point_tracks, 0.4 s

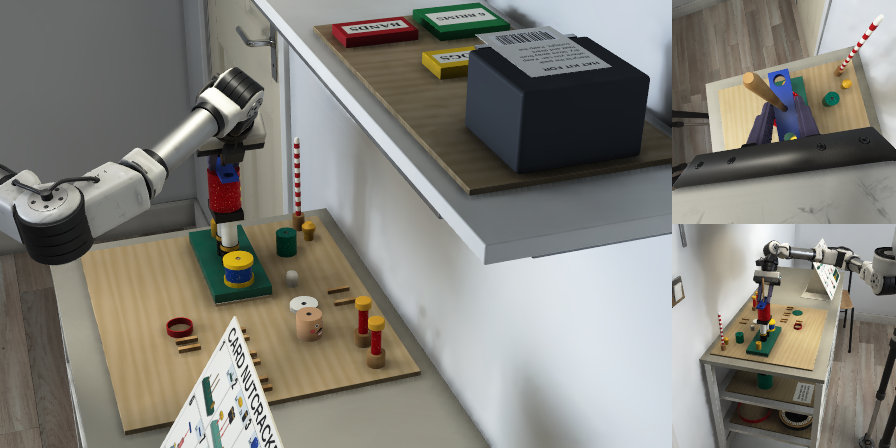R -192 -108 1906, -19 40 90, 95 -15 27, 30. Base. Camera 1044, -1 -88 -48
0: (229.6, 126.0, 1.798)
1: (208.0, 161.8, 1.899)
2: (236.6, 157.9, 1.912)
base: (0.000, 0.000, 0.000)

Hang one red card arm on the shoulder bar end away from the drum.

0: (229.8, 126.1, 1.798)
1: (204.0, 162.4, 1.897)
2: (240.7, 157.3, 1.914)
